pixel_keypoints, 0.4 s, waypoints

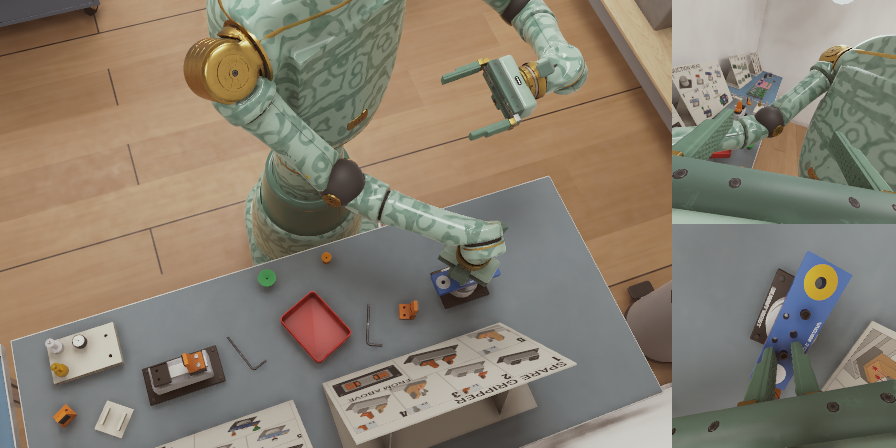R 265 112 1415, -5 39 92, 84 51 -17, 18. L 228 -214 1183, -93 35 -13, -37 -89 26, 110. Base. Camera 2288, 5 -39 -92

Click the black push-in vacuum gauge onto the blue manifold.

R632543489611566490628578490 L682292500 B500500500
